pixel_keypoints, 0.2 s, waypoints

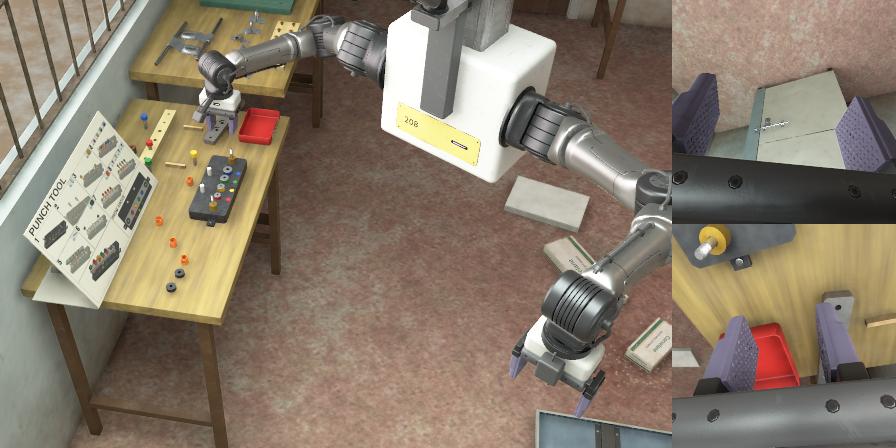R -297 -258 2164, -2 72 69, -97 -18 17, 48. L 311 230 1194, -2 72 70, 78 45 -43, 94. Base. Camera 1428, 2 -72 -70

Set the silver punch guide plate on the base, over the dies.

R384273540399331539375326539 L731659500 B500500500
